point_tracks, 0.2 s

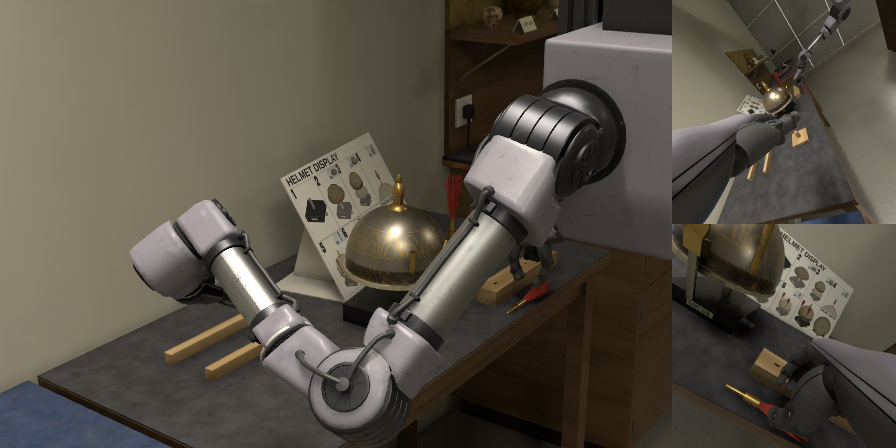R 407 113 2108, -8 93 37, -73 -30 61, 29, tips 15 25 124, 22 69 125, 5 69 125, -11 40 66, -27 38 60. L -140 163 1418, 9 86 50, -38 49 -78, 42, tips 69 -88 86, 30 -140 101, 5 -149 106, -20 -141 101, -44 -119 89. Base. Camera 1674, -3 -94 -34
0: (536.2, 223.7, 2.064)
1: (537.6, 280.3, 2.093)
2: (517.8, 272.4, 2.123)
3: (0.015, 0.025, 0.124)
4: (0.022, 0.069, 0.125)
5: (0.005, 0.069, 0.125)
6: (-0.011, 0.040, 0.066)
7: (-0.027, 0.038, 0.060)
10: (223.8, 266.9, 1.358)
11: (226.2, 350.7, 1.394)
12: (246.2, 325.4, 1.442)
13: (0.069, -0.088, 0.086)
14: (0.030, -0.140, 0.101)
15: (0.005, -0.149, 0.106)
16: (-0.020, -0.141, 0.101)
17: (-0.044, -0.119, 0.089)
base: (0.000, 0.000, 0.000)

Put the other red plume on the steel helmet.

0: (536.0, 228.6, 2.068)
1: (537.5, 285.0, 2.097)
2: (517.6, 277.1, 2.127)
10: (223.8, 266.9, 1.358)
11: (226.3, 350.6, 1.394)
12: (246.2, 325.5, 1.442)
15: (0.005, -0.149, 0.107)
16: (-0.020, -0.142, 0.102)
17: (-0.043, -0.120, 0.088)
